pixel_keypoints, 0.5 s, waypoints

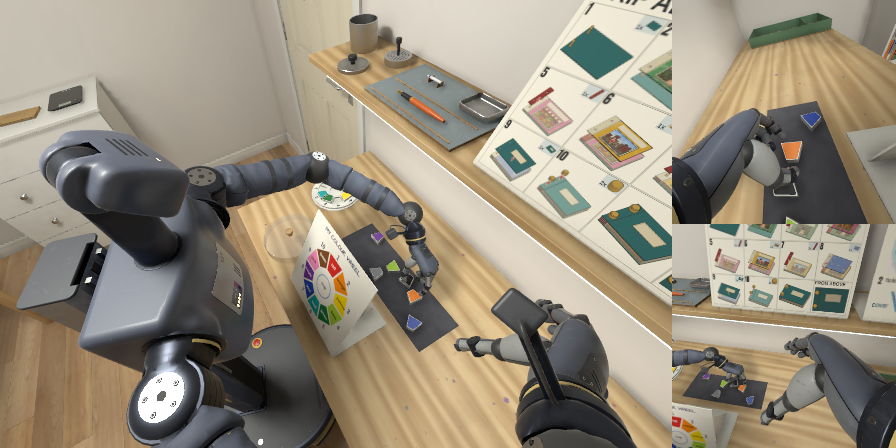R 209 127 373, -11 10 99, 94 -32 14, 96, tips 15 -12 123, 21 106 124, 4 106 125, -13 107 122, -28 104 102. L 236 188 928, -20 82 54, -66 -52 54, 31, tips 15 -15 124, 15 -79 125, 6 -43 74, -10 -41 66, -22 -39 60. Camera 915, -10 -62 -78

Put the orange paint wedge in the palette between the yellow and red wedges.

R763702500t500500500 L593556491571589496584606496t500500500i500501500m499500500r500500500l500500499
